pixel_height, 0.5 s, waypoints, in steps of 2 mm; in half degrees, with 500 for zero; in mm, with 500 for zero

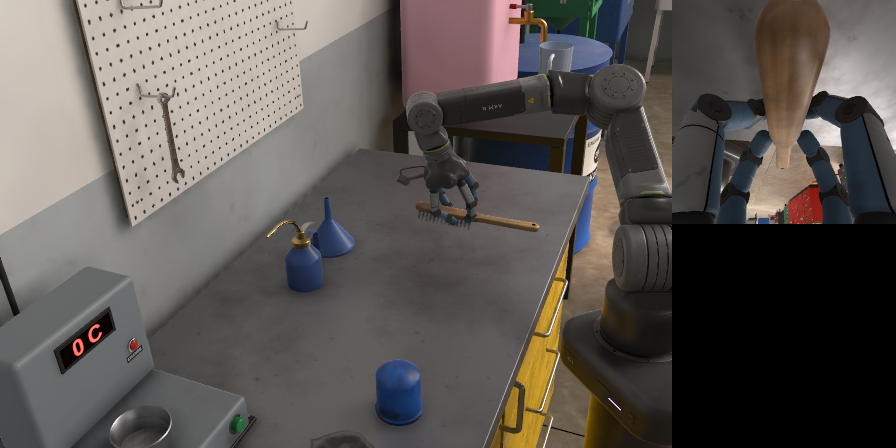R 222 734 1349, 31 95 0, 81 -26 53, 34, tips 0 -23 145, 25 2 146, 3 26 146, -25 -2 145. Camera 1694, -3 48 88, 100 7 0

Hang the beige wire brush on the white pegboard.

R445173524525581522485t500509496i485491494m490482492r516511493
